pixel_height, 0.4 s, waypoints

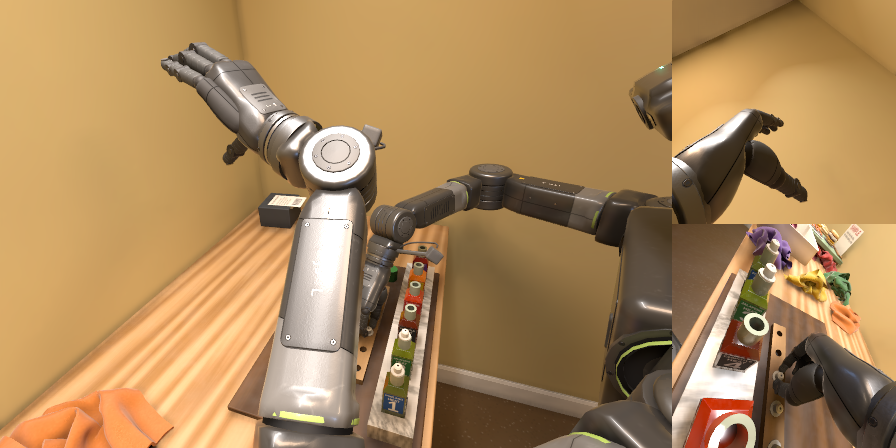R 55 534 503, 1 100 1, -62 1 -79, 4, tips 15 33 124, 16 60 125, 6 43 73, -10 40 65, -21 39 59. L -161 87 449, -74 34 58, 27 94 -21, 96, tips 15 12 123, 21 -106 124, 4 -106 125, -13 -107 122, -28 -104 102. Camera 574, -1 49 87, 100 2 0

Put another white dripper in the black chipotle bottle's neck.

R367326041500500500496t499504501i501494501m500500501r500500501l500500501 L212112487
